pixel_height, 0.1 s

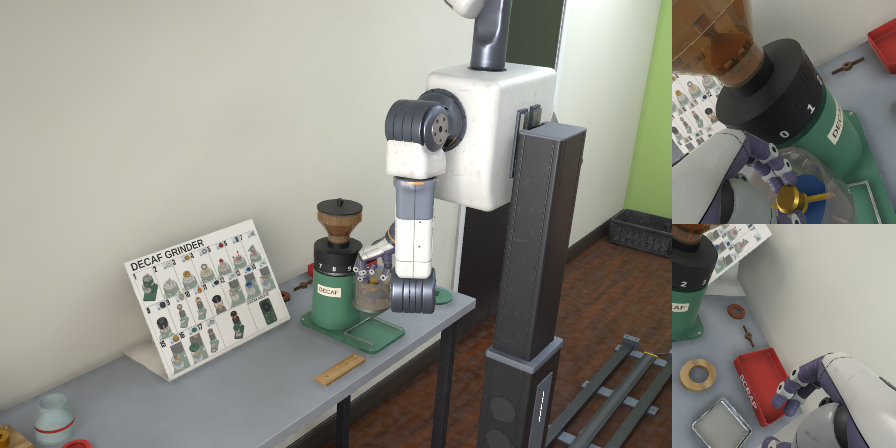R 256 670 2018, 0 100 0, -100 0 8, 26, tips 15 26 124, 24 67 125, 7 67 125, -10 40 66, -21 39 60. L 122 793 1680, 1 100 1, 94 -1 -34, 23, tips 15 -28 124, 24 -66 125, 6 -66 126, -10 -40 66, -22 -39 59. Base. Camera 961, 1 36 93, 100 -3 0

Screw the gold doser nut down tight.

R413195291500500500501t500500500m500500500r500500500l500500499 L373279168499487501484t500496500i500501500m500502500r500500500l500500500
